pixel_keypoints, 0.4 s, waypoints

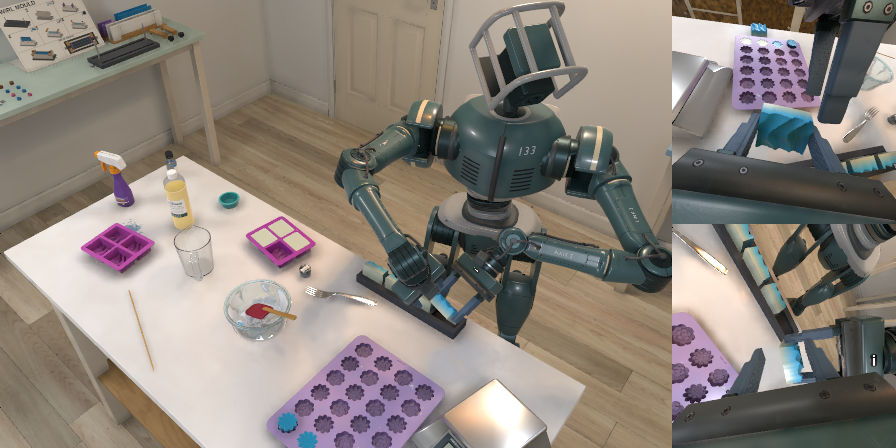R 208 156 1287, 34 40 85, 73 -69 3, 55. L 256 190 1304, -68 73 11, -51 -57 65, 64. Base. Camera 2053, -2 -76 -65

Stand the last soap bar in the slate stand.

R583590507586624508606597504 L639561507591597500611630503 B500500500
